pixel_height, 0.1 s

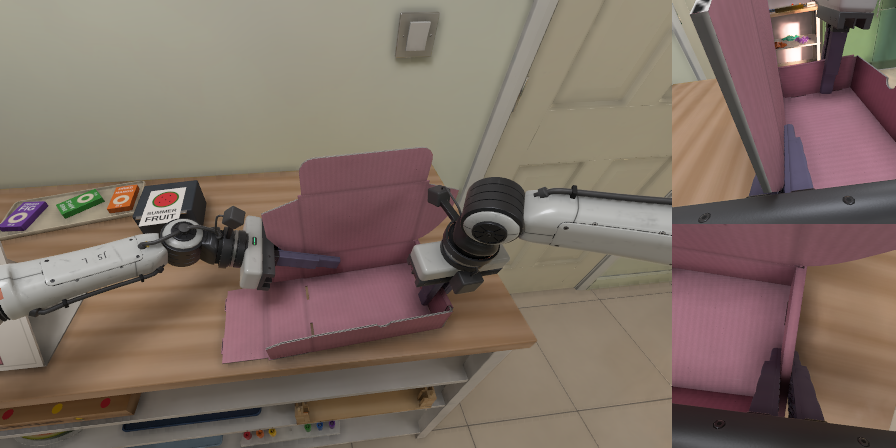R 173 486 300, -3 98 17, 98 -1 18, 9. L -8 453 360, 91 38 17, 18 1 -98, 3. Base. Head 6 45. Camera 503, 0 70 71, 100 0 0

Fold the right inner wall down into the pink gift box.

R429296017499499498491 L331258050501500501540 B500500500
